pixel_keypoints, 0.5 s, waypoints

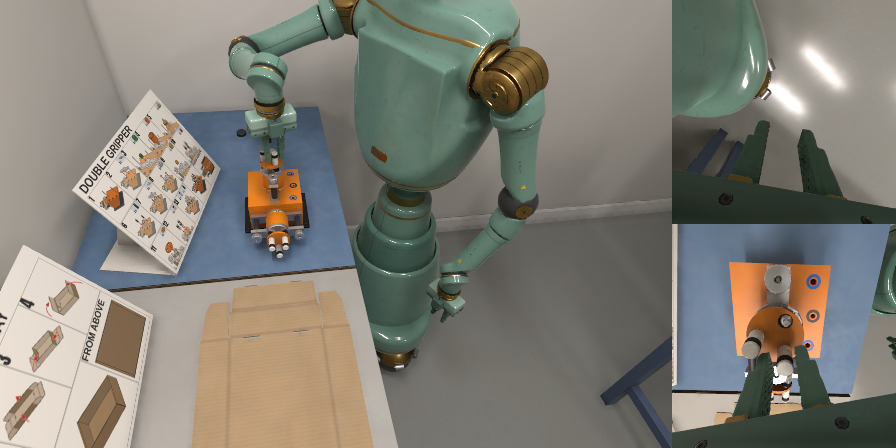R -154 -174 1045, -3 70 71, 92 -26 30, 22. L 332 291 1349, -3 70 71, 61 58 -54, 30. Base. Camera 1638, 3 -70 -71

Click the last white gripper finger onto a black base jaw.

R432298458 L609601500 B500500500
